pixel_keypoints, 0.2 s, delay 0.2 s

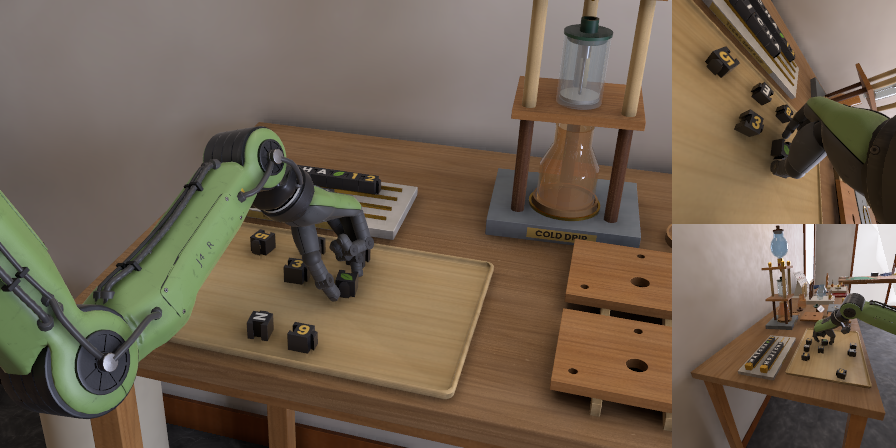R 10 66 1060, 33 90 29, 51 -43 75, 26, tips 15 19 124, 15 75 125, 7 44 74, -10 40 65. Base. Camera 596, 0 -87 -49

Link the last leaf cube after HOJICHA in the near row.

R510448473489583508527571491t500501500i500499500m500500500r500500500 B500500500
